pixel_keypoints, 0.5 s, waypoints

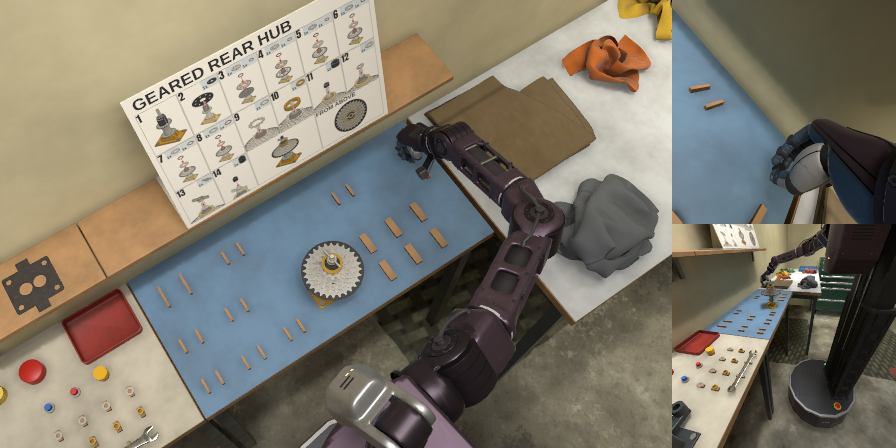R 159 -150 1585, 1 39 92, -68 -67 30, 6, tips 13 30 104, 20 46 105, 5 50 105, -8 35 48, -18 35 43. Base. Camera 2256, -1 -40 -92

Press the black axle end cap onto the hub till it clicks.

R549402436549446441542440439t501508498i499495499m500495498r500500499l500500500 B500500500
